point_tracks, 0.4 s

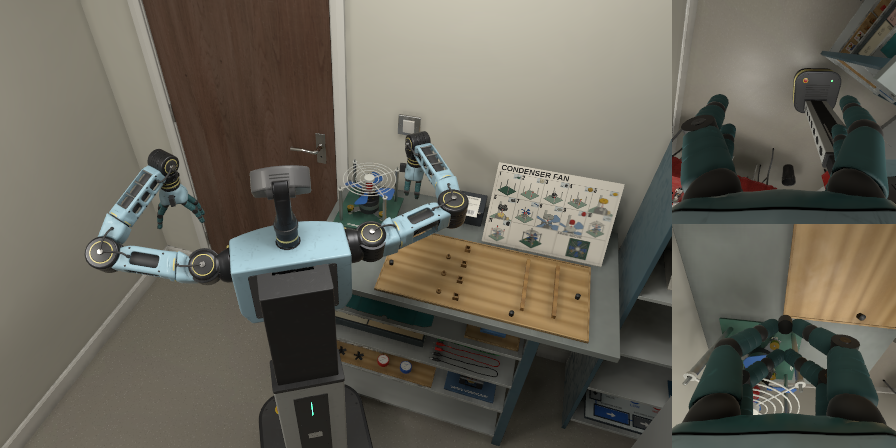R 278 -115 1958, 1 73 69, -22 67 -71, 10, tips 19 -12 131, 19 15 131, -19 6 128, -19 -6 128. L -494 -18 1712, 3 73 68, 98 -15 11, 112, tips 19 66 131, 19 -66 131, -19 -66 131, -19 66 131. Base. Camera 1457, -4 -73 -69
0: (414.3, 165.1, 1.876)
1: (411.7, 188.9, 1.969)
2: (410.7, 194.1, 1.947)
3: (0.019, -0.012, 0.131)
4: (0.019, 0.015, 0.131)
5: (-0.019, 0.006, 0.128)
6: (-0.019, -0.006, 0.128)
10: (170.8, 188.4, 1.629)
11: (200.9, 214.5, 1.719)
12: (159.0, 220.5, 1.705)
13: (0.019, 0.066, 0.131)
14: (0.019, -0.066, 0.131)
15: (-0.019, -0.066, 0.131)
16: (-0.019, 0.066, 0.131)
base: (0.000, 0.000, 0.000)

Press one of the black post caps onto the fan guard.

0: (417.4, 144.7, 1.894)
1: (413.4, 169.9, 1.984)
2: (415.0, 173.2, 1.970)
3: (0.019, -0.003, 0.127)
4: (0.019, 0.001, 0.126)
5: (-0.019, 0.001, 0.126)
6: (-0.019, -0.001, 0.126)
10: (170.7, 188.4, 1.630)
11: (200.7, 214.5, 1.719)
12: (158.9, 220.5, 1.705)
